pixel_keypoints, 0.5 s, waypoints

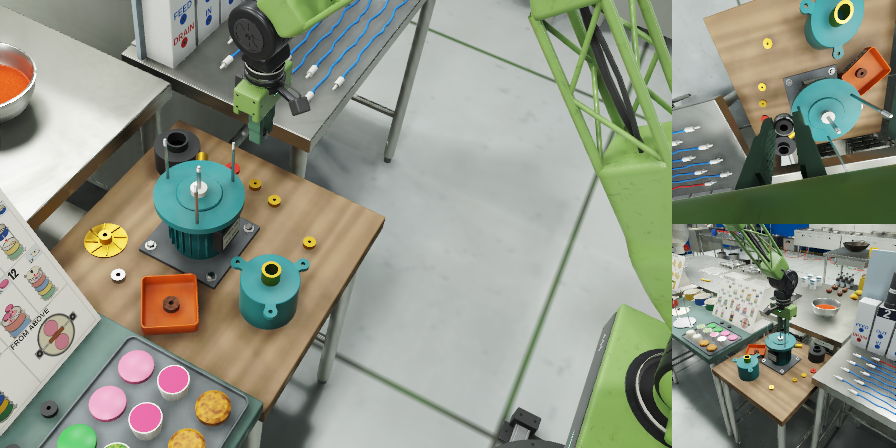R -130 -152 1284, -12 61 78, -45 67 -59, 23. Base. Camera 1190, 12 -61 -78

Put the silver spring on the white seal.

R365315484370387480364398490 B500500500
